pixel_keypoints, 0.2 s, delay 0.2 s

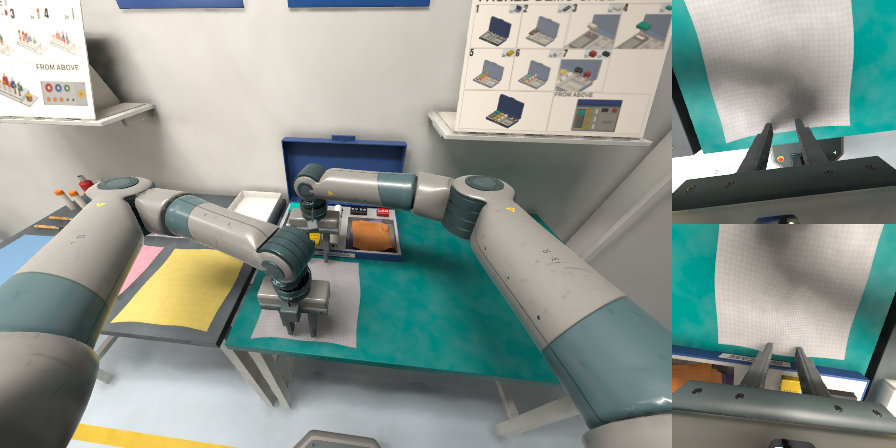R -56 101 698, 0 77 64, -100 -6 7, 42. L -78 244 529, 0 76 65, 100 6 -7, 42. Base. Head 6 40. Camera 553, 0 -76 -65

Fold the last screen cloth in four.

R480508513491553511472550511 L461618517480661514454657514 B500500500 E500499
